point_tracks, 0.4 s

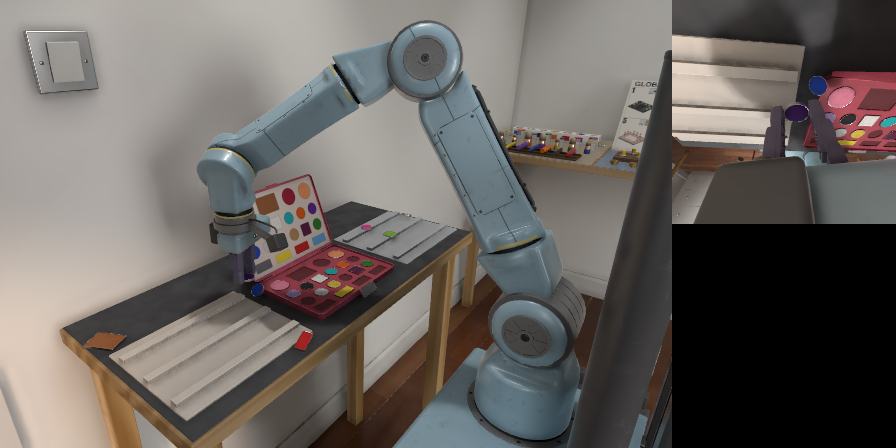R -165 88 779, 0 93 38, 38 -35 86, 25. Camera 441, -1 -92 -38
0: (233.3, 208.7, 0.734)
1: (231.9, 280.0, 0.760)
2: (246.6, 268.3, 0.798)

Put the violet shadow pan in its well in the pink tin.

0: (287.1, 194.5, 0.791)
1: (287.4, 261.2, 0.817)
2: (292.8, 251.1, 0.856)
